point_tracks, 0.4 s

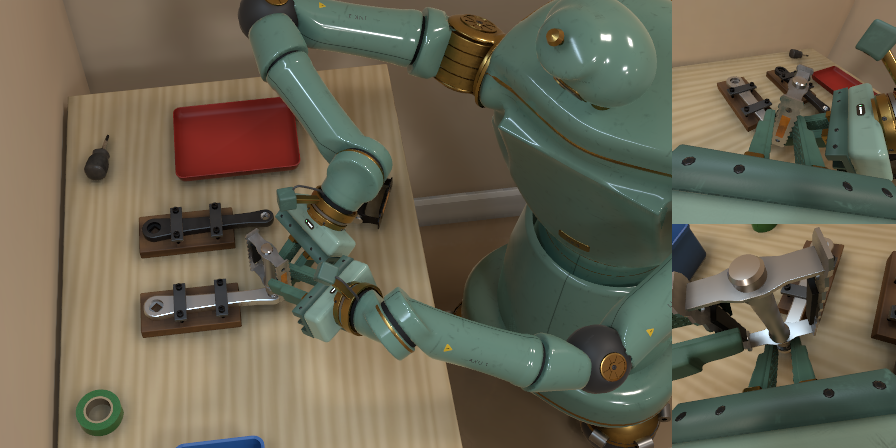R -82 82 1623, -55 76 35, -60 -65 46, 16. L -70 76 1552, -72 -24 65, 61 -66 44, 23. Camera 2216, -2 -58 -81
0: (323.9, 216.7, 1.581)
1: (285.9, 288.2, 1.614)
2: (271.3, 271.3, 1.631)
10: (347.6, 302.9, 1.474)
11: (294.1, 267.8, 1.561)
12: (274.5, 288.7, 1.542)

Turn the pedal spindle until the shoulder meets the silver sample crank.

0: (336.0, 243.0, 1.556)
1: (279.5, 292.1, 1.610)
2: (277.0, 275.8, 1.626)
10: (323.0, 316.1, 1.467)
11: (282.0, 273.4, 1.560)
12: (260.0, 290.2, 1.546)
